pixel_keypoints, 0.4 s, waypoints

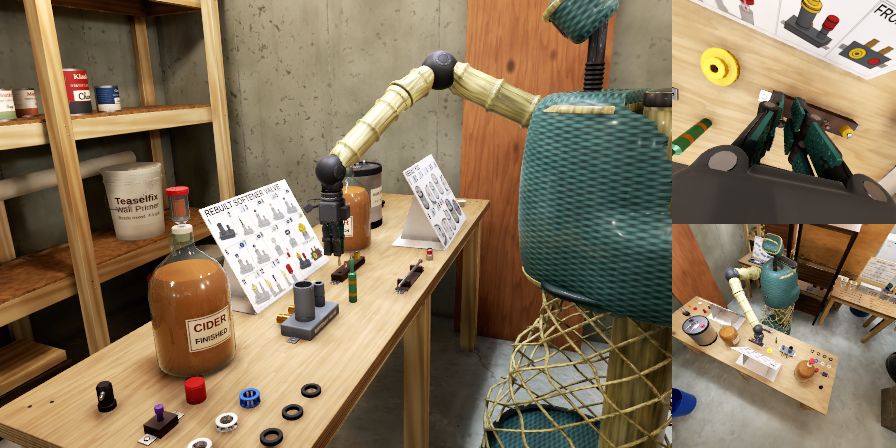R -6 72 1476, 4 96 27, 36 -27 90, 12. Base. Camera 564, -4 -96 -27

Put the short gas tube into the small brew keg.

R496410529497470532500468526
